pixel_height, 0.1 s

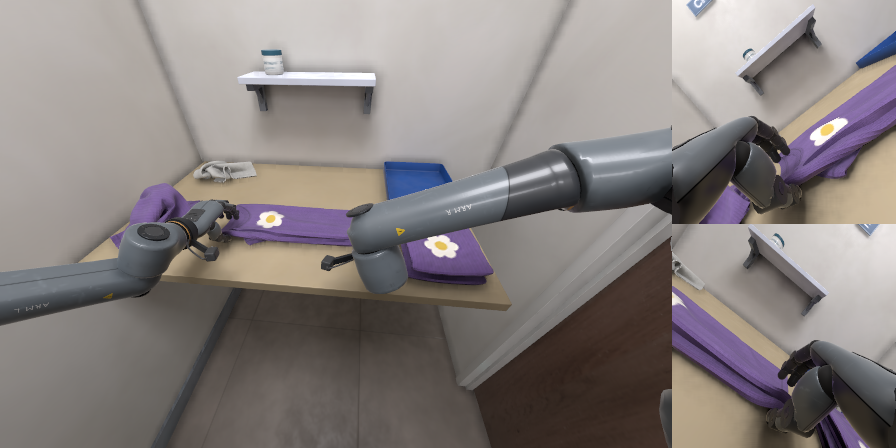R 70 394 424, 4 86 51, 8 -51 86, 43, tips 17 17 123, 26 76 125, 6 76 124, -15 76 121. L -283 393 460, 6 85 52, -9 52 -85, 43, tips 17 -17 123, 26 -77 125, 6 -76 125, -15 -76 121. Base. Head 0 40. Camera 429, 0 64 77, 100 0 0

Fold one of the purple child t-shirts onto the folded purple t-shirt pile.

R363234037499501500499t500500500i500500500m500501500r500499500 L228225036499500500499t500500500i500500500m500500500r500500500
